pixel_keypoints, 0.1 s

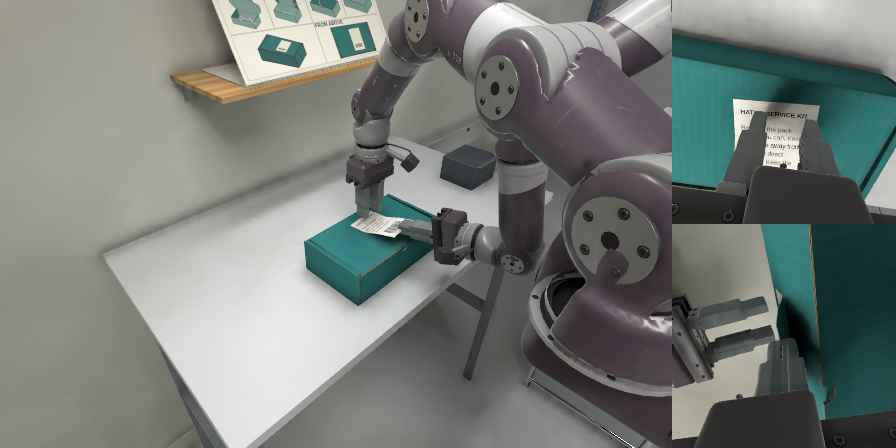R 145 7 796, -74 -18 65, 18 88 44, 0. L 73 -35 843, 2 82 57, 72 -41 56, 30. Base. Camera 1466, -2 -82 -58

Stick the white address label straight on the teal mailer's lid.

L533400500 B500500500
